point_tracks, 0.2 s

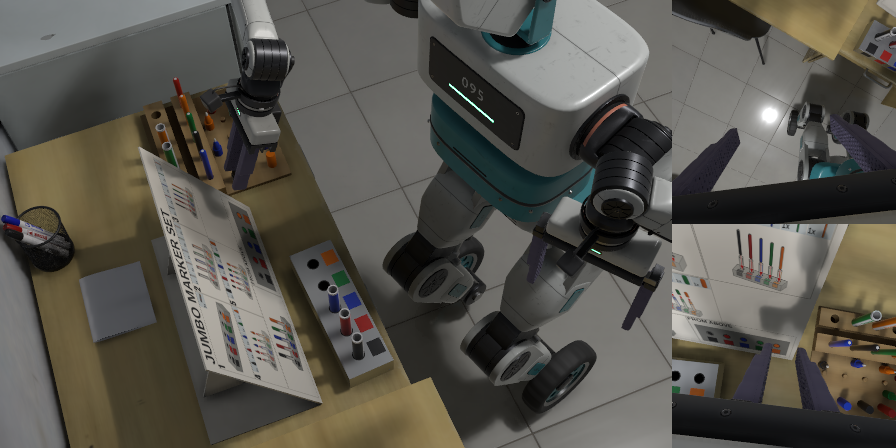R -173 -87 1554, -26 63 73, -38 -76 52, 34. L 333 97 1219, 5 54 84, -84 -43 33, 128. Base. Camera 1398, -6 -54 -84
0: (248.2, 123.3, 1.467)
1: (240.1, 184.1, 1.540)
2: (230.1, 161.4, 1.568)
10: (597.1, 248.4, 1.118)
11: (530.5, 269.9, 1.243)
12: (632.0, 319.4, 1.194)
base: (0.000, 0.000, 0.000)

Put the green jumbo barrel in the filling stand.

0: (229.6, 108.0, 1.492)
1: (222.1, 168.4, 1.566)
2: (213.1, 146.1, 1.594)
10: (596.9, 248.1, 1.118)
11: (530.5, 269.8, 1.243)
12: (632.0, 319.3, 1.194)
